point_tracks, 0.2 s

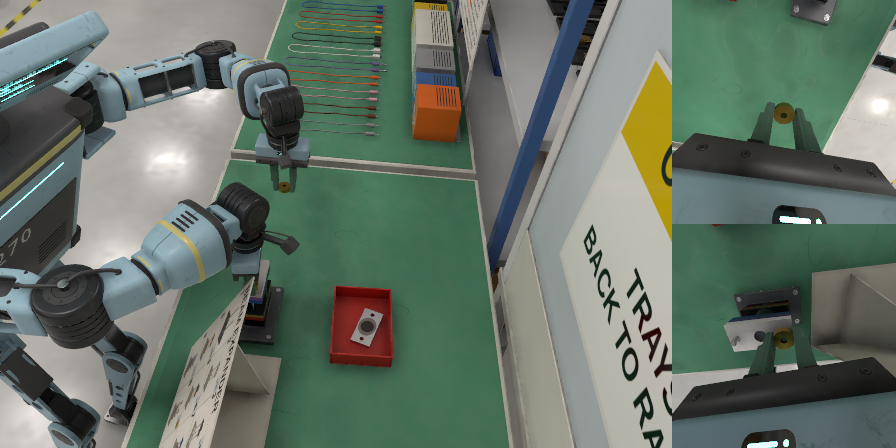R -170 119 1121, -4 71 70, 2 70 -71, 25. L -117 -88 1261, -4 71 70, -99 -11 5, 27. Base. Camera 1041, 4 -71 -71
0: (245.8, 241.2, 1.037)
1: (251.2, 273.6, 1.137)
2: (249.3, 291.2, 1.105)
10: (282.0, 140.9, 1.177)
11: (273.1, 183.0, 1.262)
12: (293.6, 185.2, 1.260)
base: (0.000, 0.000, 0.000)

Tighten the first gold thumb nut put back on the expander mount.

0: (245.6, 241.6, 1.036)
1: (255.0, 275.4, 1.134)
2: (245.8, 289.9, 1.107)
10: (282.0, 140.9, 1.176)
11: (274.6, 183.2, 1.262)
12: (292.2, 185.0, 1.260)
